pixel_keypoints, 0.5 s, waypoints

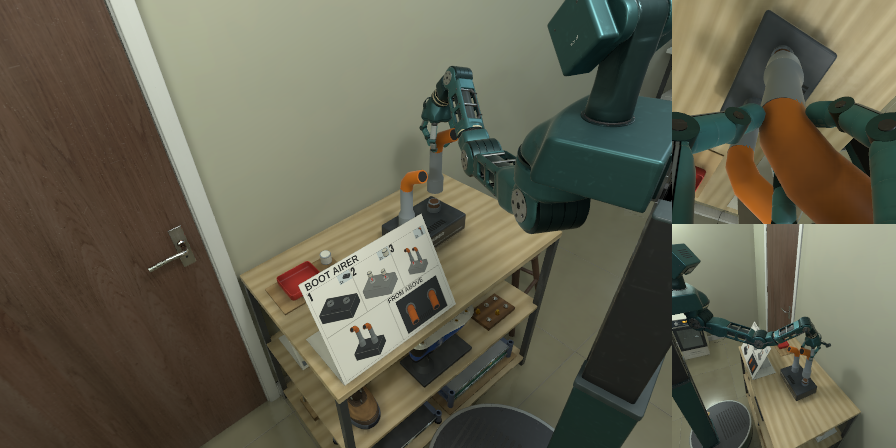R 328 -259 1366, 12 78 61, 60 43 -67, 35, tips 0 -25 150, 24 14 150, -22 13 150. Base. Camera 1009, -11 -78 -61

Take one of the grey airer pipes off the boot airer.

R637353527628399523638405531t500527485i465480476m535480475 B500500500
